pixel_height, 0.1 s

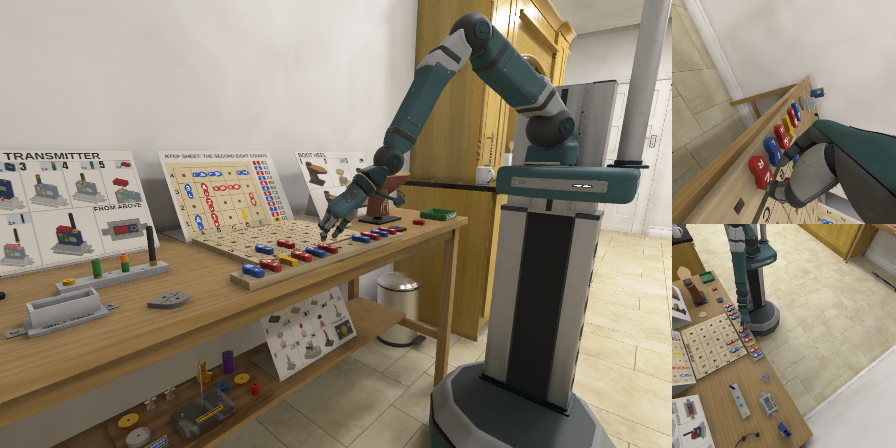R -14 208 829, -37 86 34, -67 0 -74, 13, tips 15 28 124, 15 67 125, 6 43 74. Base. Camera 250, 0 21 98, 100 -1 0

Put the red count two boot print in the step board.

R329241024500500501499t500500500i500500500m500500500 B500500500
